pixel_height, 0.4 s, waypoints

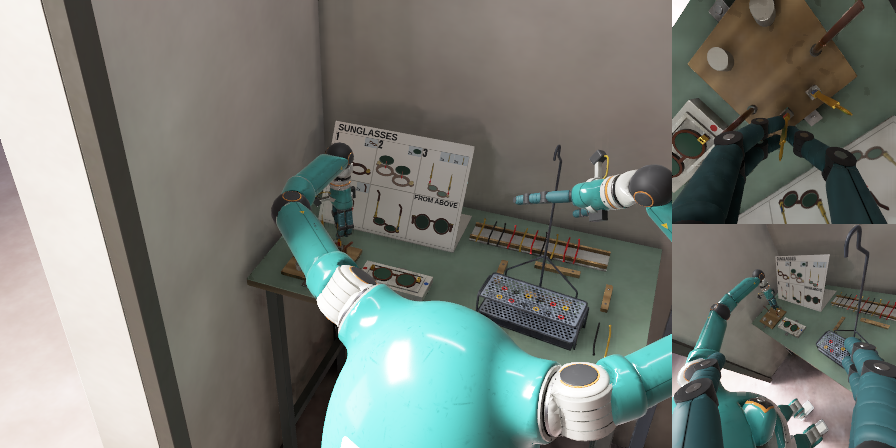R 389 828 1199, -48 58 65, 87 37 32, 126, tips 0 -75 146, 12 74 147, -12 74 147. L -25 1237 1684, -1 100 -6, -35 5 93, 0, tips 0 8 146, 12 -7 147, -12 -7 147. Base. Camera 1312, -2 58 81, 100 3 0

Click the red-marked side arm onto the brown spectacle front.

R550203483 L340229077t500473484i500522488m500522489 B500500500
